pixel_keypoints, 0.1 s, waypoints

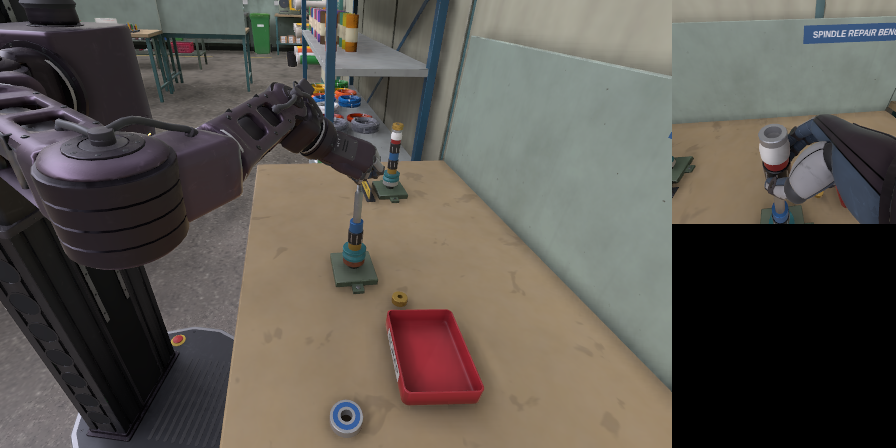R 43 -99 625, 15 28 95, 97 17 -20, 24, tips 13 20 104, 20 57 105, 5 57 105, -8 34 49, -18 34 44. Camera 506, 3 -84 -55

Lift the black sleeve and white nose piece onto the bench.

R511364465510415469527418474t501512497i500494499m500495498r500500500l500500500
